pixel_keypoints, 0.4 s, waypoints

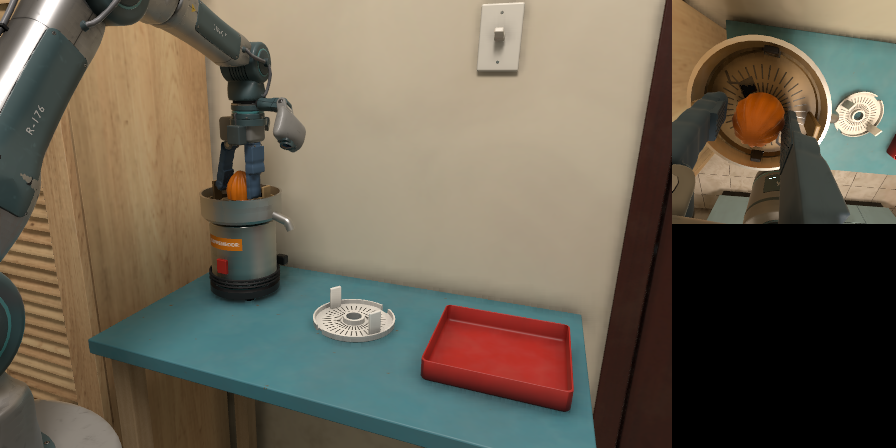R -170 -64 1006, 0 96 29, 84 16 -52, 66. Camera 439, 0 -96 -28

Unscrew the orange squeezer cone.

R405362488403446503413460471
